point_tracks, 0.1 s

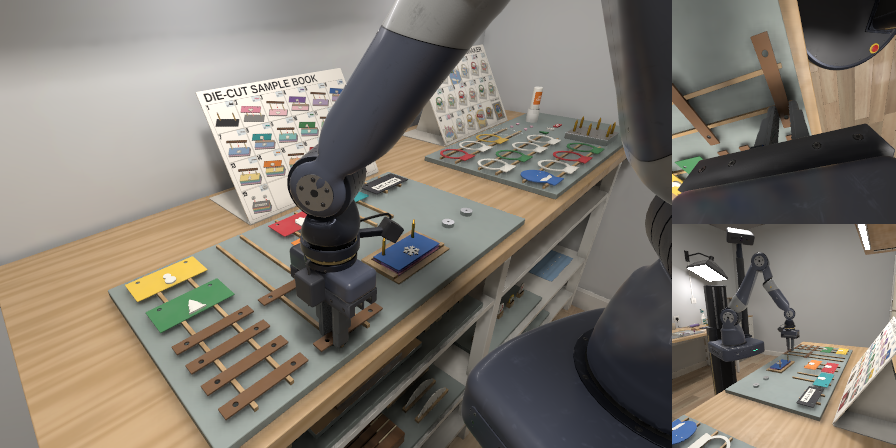R -3 145 533, 2 87 50, 67 35 -65, 17. Base. Camera 428, -2 -87 -50
0: (329.8, 256.9, 0.473)
1: (323.6, 322.5, 0.545)
2: (342.1, 337.1, 0.521)
base: (0.000, 0.000, 0.000)

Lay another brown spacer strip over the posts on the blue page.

0: (333.7, 236.7, 0.470)
1: (327.9, 306.0, 0.541)
2: (344.5, 318.4, 0.520)
